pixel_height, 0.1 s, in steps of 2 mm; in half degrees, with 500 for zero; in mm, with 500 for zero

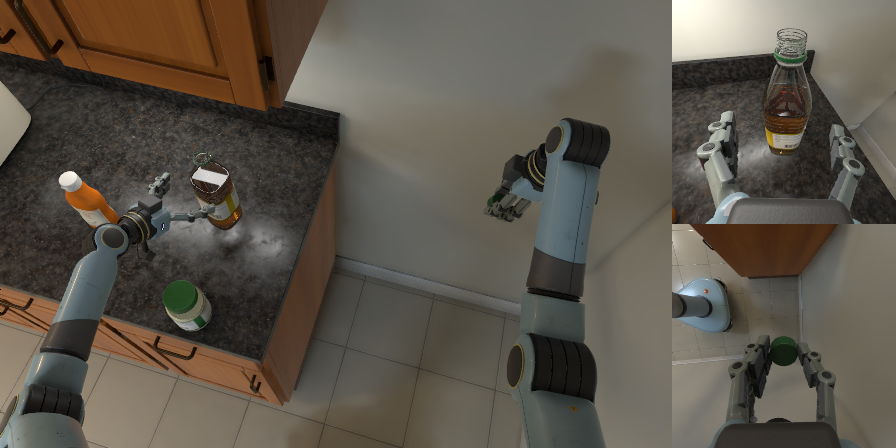R 300 802 471, -18 97 16, 30 -10 95, 35. L -320 943 576, 47 45 76, 85 0 -53, 104. Camera 2039, 0 88 47, 100 0 0

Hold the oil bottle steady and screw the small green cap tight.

R498202619500500500489 L201188539500493500499
